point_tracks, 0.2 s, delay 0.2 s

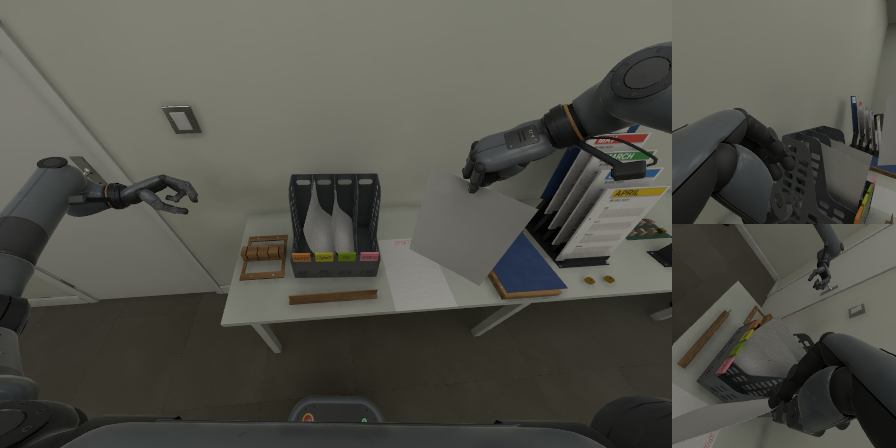R 283 -79 456, 7 37 93, -100 -3 9, 0, tips 14 41 124, 24 49 124, 6 45 64, -14 43 56. L -401 -54 603, 80 51 31, -44 86 -25, 22, tips 16 -27 123, 25 -66 124, 6 -66 125, -13 -40 66. Base. Head 1 48. Camera 742, 0 -67 -74
0: (513.2, 143.0, 0.345)
1: (479.0, 184.3, 0.455)
2: (468.7, 184.2, 0.457)
3: (0.014, 0.041, 0.124)
4: (0.024, 0.049, 0.124)
5: (0.006, 0.045, 0.064)
6: (-0.014, 0.043, 0.056)
10: (137.9, 177.3, 0.565)
11: (181.2, 209.4, 0.598)
12: (190.7, 196.3, 0.608)
13: (0.016, -0.027, 0.123)
14: (0.025, -0.066, 0.124)
15: (0.006, -0.066, 0.125)
16: (-0.013, -0.040, 0.066)
base: (0.000, 0.000, 0.000)
head: (0.010, 0.836)

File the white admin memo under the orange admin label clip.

0: (510.5, 81.3, 0.302)
1: (476.0, 146.8, 0.409)
2: (464.8, 143.0, 0.415)
3: (0.018, 0.056, 0.119)
4: (0.023, 0.035, 0.118)
6: (-0.013, 0.042, 0.057)
10: (137.8, 177.4, 0.565)
11: (181.1, 209.4, 0.598)
12: (190.6, 196.3, 0.608)
16: (-0.013, -0.040, 0.067)
